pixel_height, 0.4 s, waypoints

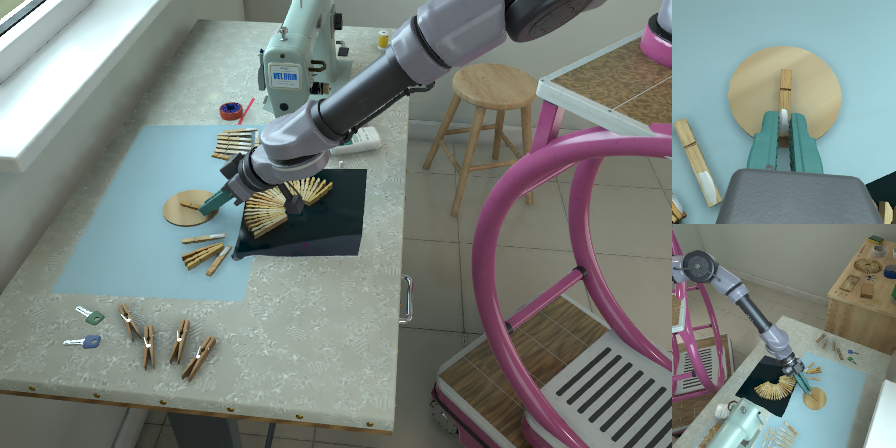R -223 668 809, -67 69 27, 38 0 93, 8. Camera 687, 0 66 75, 100 0 0

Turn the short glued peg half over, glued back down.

R207196039500500500492
